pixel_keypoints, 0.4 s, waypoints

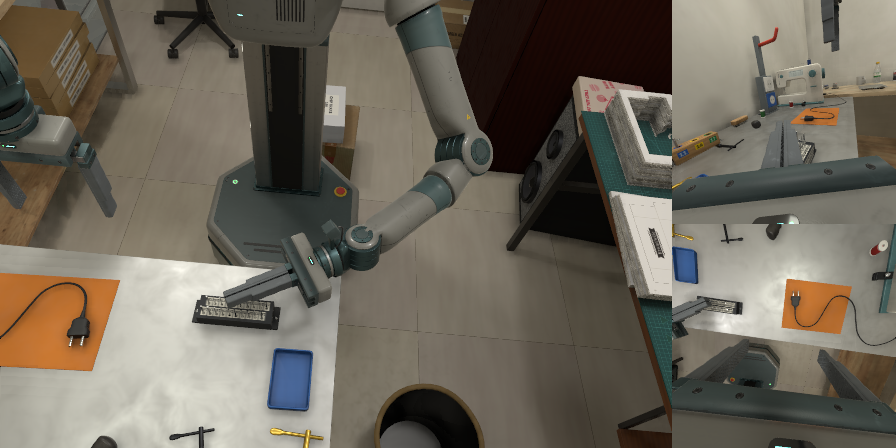R -416 -33 752, -7 56 83, -100 -9 -2, 128. L -183 130 867, -90 33 -30, -44 -76 48, 2. Camera 892, 7 -56 -83

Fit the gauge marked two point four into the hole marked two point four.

R194387500277474500180460500 L458573502394600504399619501
